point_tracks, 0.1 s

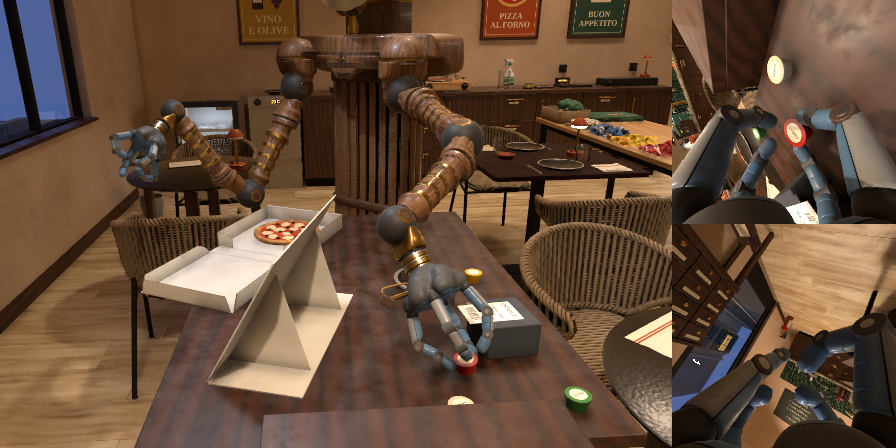R -660 -162 1659, -39 77 -51, 80 1 -59, 15, tips 0 0 179, 34 0 132, 0 34 132, -35 0 132. L 244 240 990, 43 84 -34, -85 50 18, 44, tips 0 36 178, 27 0 174, 0 -28 174, -38 -4 177. Base. Camera 624, -2 -94 -33
0: (144.9, 144.3, 1.720)
1: (119.9, 171.3, 1.670)
2: (126.2, 170.9, 1.649)
3: (0.000, 0.000, 0.179)
4: (0.034, 0.000, 0.132)
5: (0.000, 0.034, 0.132)
6: (-0.035, 0.000, 0.132)
10: (434.6, 294.9, 1.031)
11: (450.8, 359.9, 0.995)
12: (481.7, 344.0, 0.984)
13: (0.000, 0.036, 0.178)
14: (0.027, 0.000, 0.174)
15: (0.000, -0.028, 0.174)
16: (-0.038, -0.004, 0.177)
base: (0.000, 0.000, 0.000)

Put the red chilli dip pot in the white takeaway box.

0: (144.9, 144.2, 1.720)
1: (119.9, 171.3, 1.670)
2: (126.3, 170.8, 1.649)
3: (0.000, -0.001, 0.179)
6: (-0.034, 0.000, 0.133)
10: (433.5, 294.5, 1.033)
11: (453.2, 357.6, 0.997)
12: (477.0, 345.3, 0.988)
13: (0.000, 0.030, 0.176)
14: (0.028, 0.000, 0.175)
15: (0.000, -0.029, 0.175)
16: (-0.031, 0.005, 0.175)
